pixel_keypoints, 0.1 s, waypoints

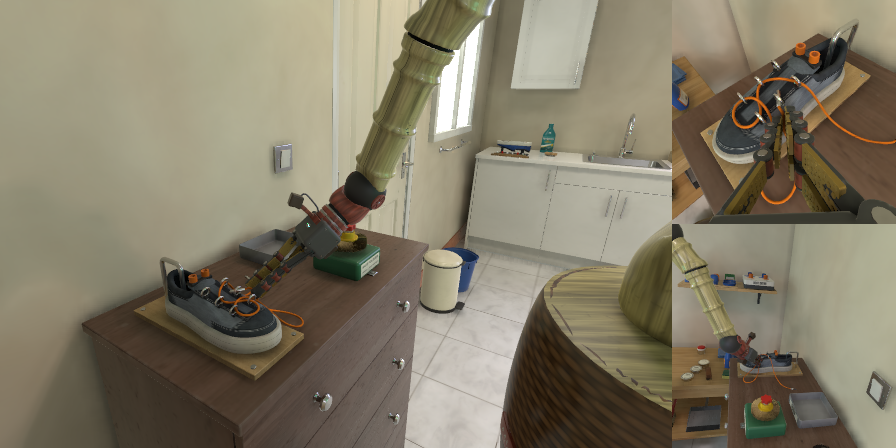R -147 121 710, -74 68 -1, -30 -32 90, 3. Base. Camera 440, 1 -94 -33

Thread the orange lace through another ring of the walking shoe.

R454512507421594500417584504 B500500500
